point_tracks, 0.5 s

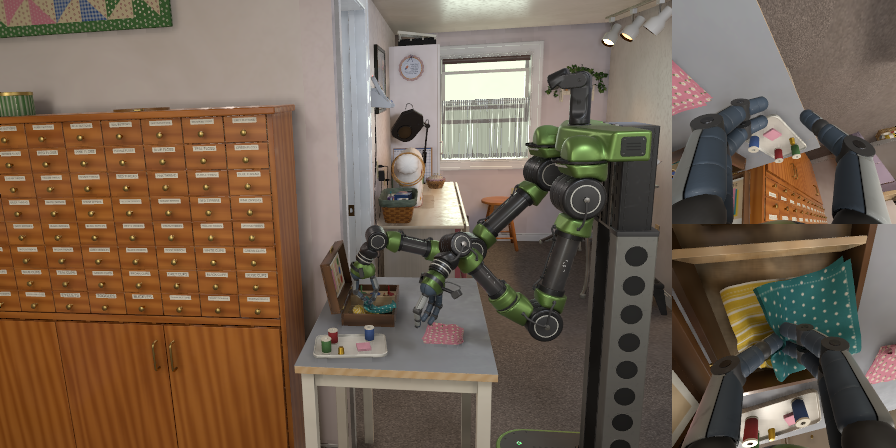R 120 274 2004, 21 96 20, 96 -17 -21, 0, tips 0 -9 145, 12 4 147, -12 4 147. L 250 277 1588, -21 94 27, -63 8 -78, 35, tips 0 27 145, 12 -25 146, -12 -25 147. Base. Camera 1595, -4 -97 -23
0: (361.5, 267.6, 1.980)
1: (365.3, 299.2, 2.006)
2: (370.7, 298.4, 2.002)
3: (0.000, -0.009, 0.145)
4: (0.012, 0.004, 0.147)
5: (-0.012, 0.004, 0.147)
10: (432.9, 281.2, 1.556)
11: (417.2, 321.5, 1.567)
12: (426.8, 317.4, 1.609)
13: (0.000, 0.027, 0.145)
14: (0.012, -0.025, 0.146)
15: (-0.012, -0.025, 0.147)
base: (0.000, 0.000, 0.000)

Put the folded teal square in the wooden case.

0: (353.0, 271.1, 1.989)
1: (356.2, 302.6, 2.015)
2: (361.6, 302.0, 2.010)
3: (0.000, 0.000, 0.141)
4: (0.012, -0.004, 0.143)
5: (-0.012, -0.005, 0.143)
10: (432.9, 281.2, 1.556)
11: (417.2, 321.5, 1.567)
12: (426.9, 317.4, 1.610)
13: (0.000, 0.027, 0.146)
14: (0.012, -0.026, 0.147)
15: (-0.012, -0.026, 0.147)
